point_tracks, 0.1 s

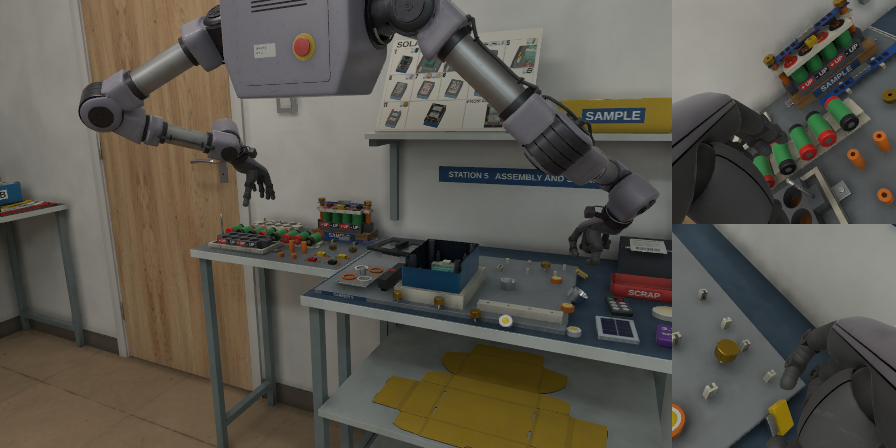R 603 92 1236, -10 95 31, 2 -31 95, 23, tips 15 20 108, 23 73 110, 5 43 74, -11 40 66, -27 38 59. L -231 -74 1506, 3 97 23, -49 22 -85, 96, tips 15 12 123, 26 -105 124, 5 -106 125, -16 -106 122, -40 -102 103. Base. Camera 451, -3 -97 -23
0: (594.5, 213.7, 1.200)
1: (586.0, 263.9, 1.216)
2: (578.1, 257.2, 1.257)
3: (0.015, 0.020, 0.108)
4: (0.023, 0.073, 0.110)
5: (0.005, 0.043, 0.074)
6: (-0.011, 0.040, 0.066)
7: (-0.027, 0.038, 0.059)
10: (254.7, 157.6, 1.477)
11: (245.0, 201.6, 1.456)
12: (269.0, 194.7, 1.555)
13: (0.015, 0.012, 0.123)
14: (0.026, -0.105, 0.124)
15: (0.005, -0.106, 0.125)
16: (-0.016, -0.106, 0.122)
17: (-0.040, -0.102, 0.103)
base: (0.000, 0.000, 0.000)

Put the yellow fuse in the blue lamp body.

0: (598.0, 215.7, 1.205)
1: (585.1, 264.6, 1.227)
2: (579.8, 257.6, 1.267)
3: (0.015, 0.021, 0.108)
4: (0.023, 0.073, 0.109)
5: (0.005, 0.043, 0.075)
6: (-0.012, 0.040, 0.065)
10: (254.7, 157.6, 1.478)
11: (245.1, 201.6, 1.456)
12: (269.1, 194.7, 1.555)
